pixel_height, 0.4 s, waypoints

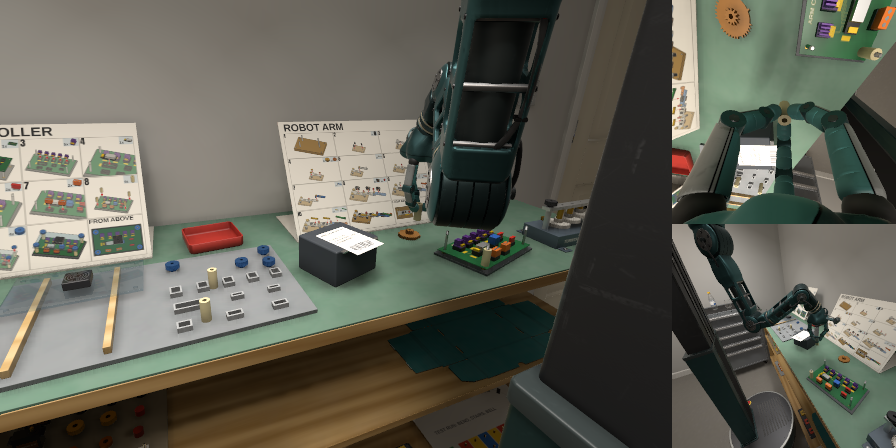R 180 234 734, -1 100 0, 27 0 -96, 10, tips 0 -12 152, 12 7 152, -12 7 152. Base. Camera 365, 1 36 93, 100 -3 0

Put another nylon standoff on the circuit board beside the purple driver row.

R451200131501532499490t500509496i490495494m510493494 B500500500
